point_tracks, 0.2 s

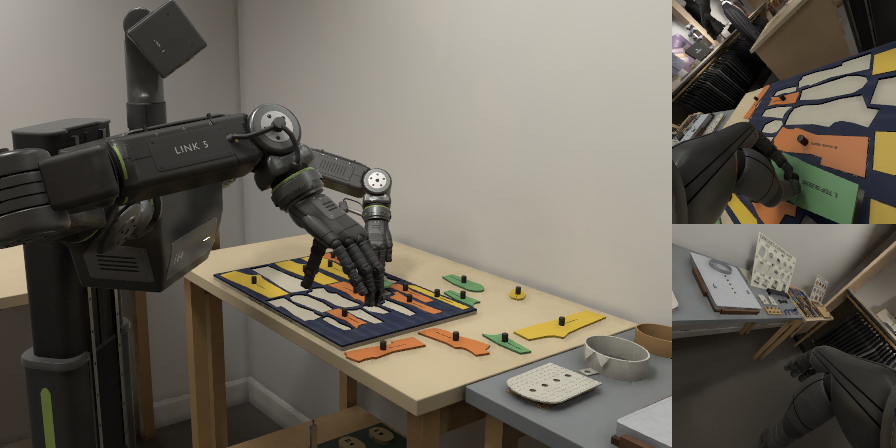R 7 77 977, 0 97 24, 86 12 -49, 81, tips 13 -10 103, 18 89 104, 3 90 105, -11 90 102, -24 88 86. L 78 109 1788, 1 97 24, 5 -24 97, 4, tips 13 -26 105, 13 -48 106, 5 -37 61, -9 -34 54, -18 -33 49. Base. Camera 1432, 0 -97 -24
0: (340.6, 190.0, 0.948)
1: (305.8, 280.2, 1.002)
2: (377.4, 293.5, 0.952)
3: (0.013, -0.010, 0.103)
4: (0.018, 0.089, 0.104)
5: (0.003, 0.090, 0.105)
6: (-0.011, 0.090, 0.102)
7: (-0.024, 0.088, 0.086)
10: (370.0, 219.8, 1.759)
11: (370.0, 270.6, 1.800)
12: (369.9, 273.8, 1.777)
13: (0.013, -0.026, 0.105)
14: (0.013, -0.048, 0.106)
15: (0.005, -0.037, 0.061)
16: (-0.009, -0.034, 0.054)
17: (-0.018, -0.033, 0.049)
base: (0.000, 0.000, 0.000)

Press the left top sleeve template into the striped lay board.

0: (340.4, 189.9, 0.948)
1: (305.6, 280.1, 1.002)
2: (377.2, 293.4, 0.952)
10: (369.9, 223.2, 1.761)
11: (369.8, 274.1, 1.801)
12: (369.7, 276.9, 1.780)
13: (0.012, -0.028, 0.104)
14: (0.014, -0.045, 0.106)
15: (0.005, -0.037, 0.060)
16: (-0.008, -0.034, 0.055)
base: (0.000, 0.000, -0.001)
